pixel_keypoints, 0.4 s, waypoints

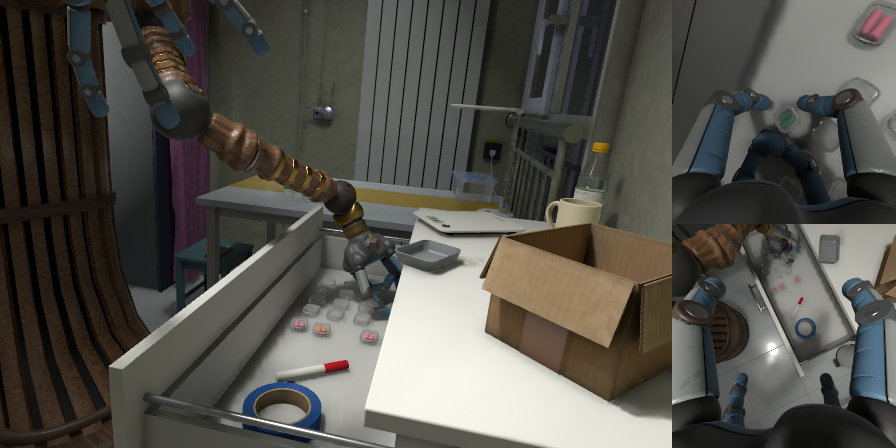R -199 -188 574, 29 71 64, 16 63 -76, 195, tips 0 -110 179, 109 0 179, 0 109 179, -109 0 179. L 133 188 1077, 44 89 -8, -54 19 -82, 60, tips 0 39 179, 40 0 179, 0 -40 179, 26 0 113. Camera 1078, 7 -96 -26

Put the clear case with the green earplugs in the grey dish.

R285132501349232501330331500 L533549500549624508560612492t500488500i500500500m500512501r500500501
